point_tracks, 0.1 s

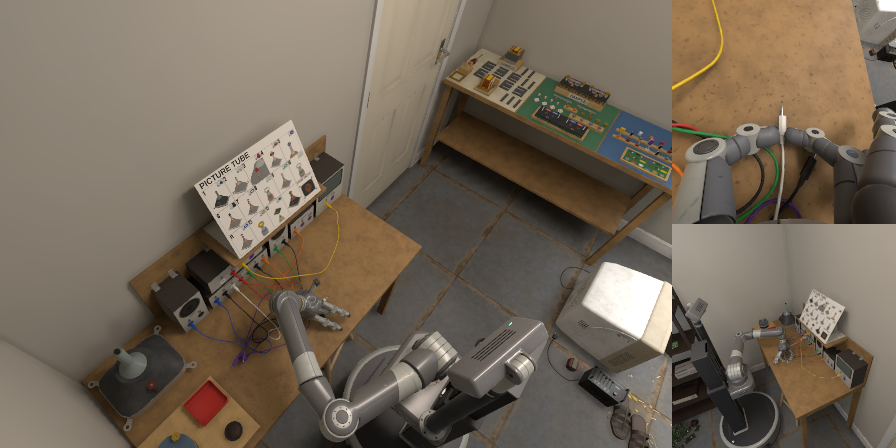R -56 316 1565, 43 17 89, 74 50 -45, 4, tips 0 -17 158, 30 116 164, 0 10 160, -30 119 162. Camera 1460, 7 -59 -81
0: (306.1, 302.4, 1.459)
1: (318.7, 300.4, 1.571)
2: (323.1, 304.0, 1.560)
3: (0.000, -0.017, 0.158)
4: (0.030, 0.116, 0.164)
5: (0.000, 0.010, 0.160)
6: (-0.030, 0.119, 0.162)

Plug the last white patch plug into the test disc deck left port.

0: (306.2, 302.9, 1.461)
1: (319.3, 301.2, 1.572)
2: (322.9, 304.1, 1.563)
3: (0.000, -0.010, 0.155)
4: (0.030, 0.114, 0.165)
5: (0.000, 0.000, 0.154)
6: (-0.030, 0.116, 0.164)
